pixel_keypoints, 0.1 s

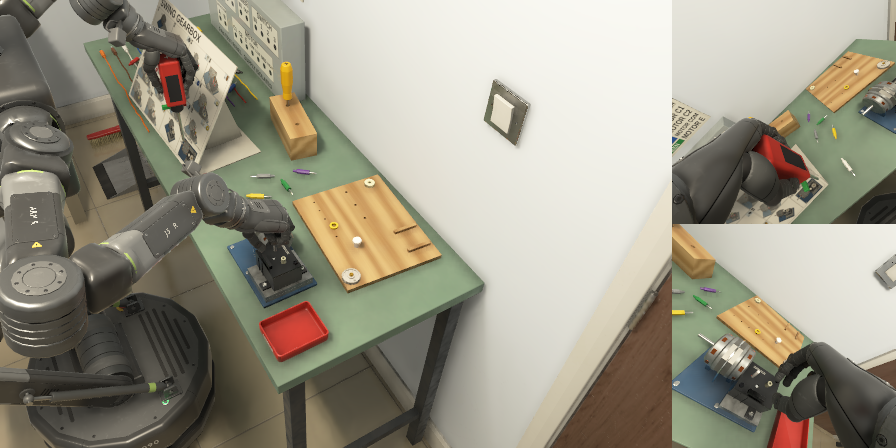R -128 35 1138, 3 66 75, 86 -40 32, 15, tips 15 32 124, 24 62 126, 6 62 125, -10 40 66, -22 39 60. L -339 -291 1246, -3 69 72, -93 24 -26, 36, tips 15 -20 124, 21 -70 125, 4 -71 125, -13 -68 121, -27 -67 109. Base. Camera 992, 3 -69 -72

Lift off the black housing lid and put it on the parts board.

R424464498423536498442522499t500500500i500500500m500500500l501500500 L327214496329295498347290495t502461485i499521494m500513495r501506498l500500500 B500499500
